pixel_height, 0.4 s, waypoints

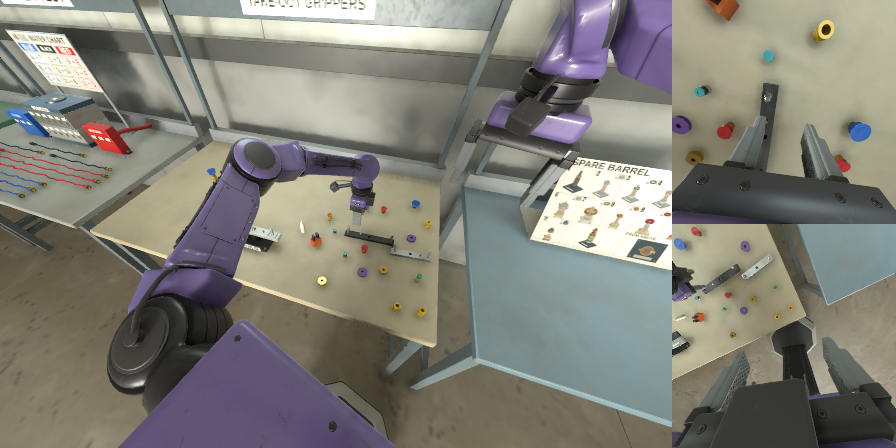R 247 226 284, 0 100 0, 83 0 -56, 94. L 81 589 558, 0 100 1, 29 -1 96, 46. Base. Head 34 48. Camera 668, 0 75 66, 100 0 0

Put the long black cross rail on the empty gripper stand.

R490184443 L347221069499498500500 B500500500
